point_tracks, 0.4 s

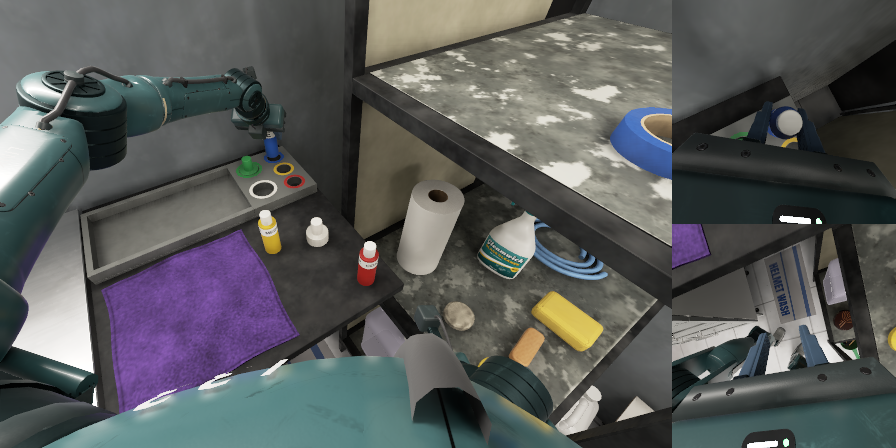R 87 241 458, -31 38 87, 86 -28 43, 42. L -169 -231 783, 5 10 99, 100 8 -6, 33. Base. Head 15 48. Camera 1421, 0 -67 -74
0: (442.0, 391.4, 0.354)
1: (376.4, 394.1, 0.445)
2: (408.4, 373.3, 0.472)
10: (254.9, 111.4, 0.664)
11: (279.6, 133.8, 0.781)
12: (259.4, 132.6, 0.784)
base: (0.000, 0.000, 0.000)
head: (0.260, 0.838)

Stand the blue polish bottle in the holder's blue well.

0: (442.2, 391.5, 0.354)
1: (376.5, 394.2, 0.445)
2: (408.5, 373.4, 0.472)
10: (256.0, 113.2, 0.667)
11: (279.6, 135.3, 0.784)
12: (261.1, 134.1, 0.787)
